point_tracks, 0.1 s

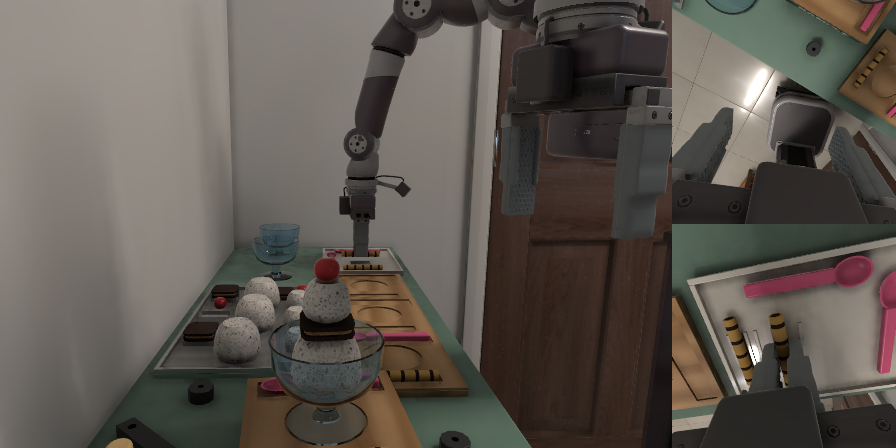R 52 55 1017, 0 98 18, -4 -18 98, 12. L 177 -11 364, -1 98 18, -38 -16 91, 94. Base. Camera 272, 1 -98 -18
0: (360.3, 192.9, 0.996)
1: (360.3, 250.7, 1.001)
2: (359.0, 247.3, 1.033)
10: (582.6, 42.6, 0.343)
11: (513.5, 199.2, 0.416)
12: (639.4, 219.8, 0.312)
base: (0.000, 0.000, 0.000)

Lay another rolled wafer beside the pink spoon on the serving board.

0: (363.5, 192.3, 0.942)
1: (363.6, 253.4, 0.948)
2: (362.1, 249.8, 0.979)
10: (583.5, 42.6, 0.343)
11: (513.9, 199.1, 0.416)
12: (640.0, 220.1, 0.312)
